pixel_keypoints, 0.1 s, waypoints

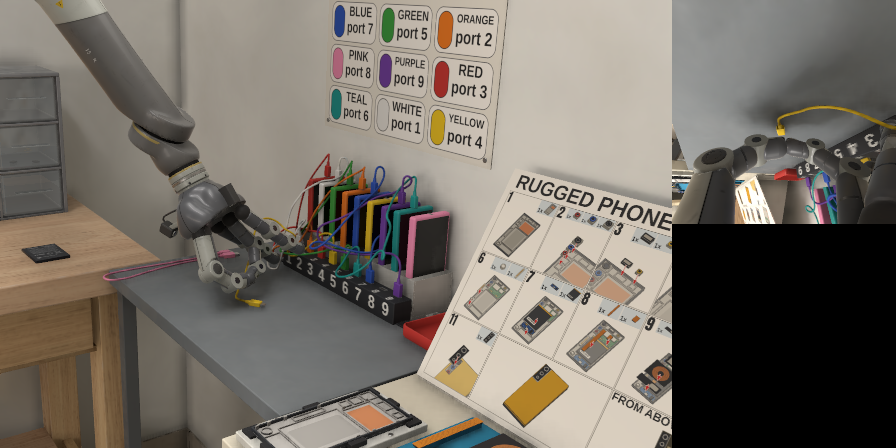R -139 95 1199, 48 88 7, 47 -32 82, 0, tips 0 -8 158, 30 122 159, 0 10 160, -30 119 162. Base. Camera 473, 4 -96 -29

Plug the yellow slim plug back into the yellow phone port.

R376488501408591500416584500t500509493i500495504m500483489r500497503 B500500500
